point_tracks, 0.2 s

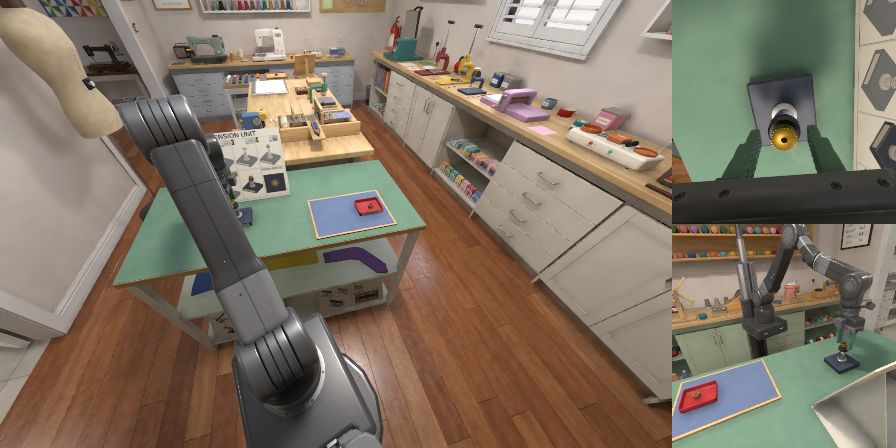R -412 -90 879, 0 70 71, -18 -70 69, 50. Base. Camera 675, 0 -70 -72
0: (218.9, 173.8, 0.794)
1: (228.8, 205.9, 0.855)
2: (231.3, 194.5, 0.903)
base: (0.000, 0.000, 0.000)

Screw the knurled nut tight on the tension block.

0: (216.8, 168.7, 0.778)
1: (227.0, 201.6, 0.840)
2: (229.6, 190.3, 0.888)
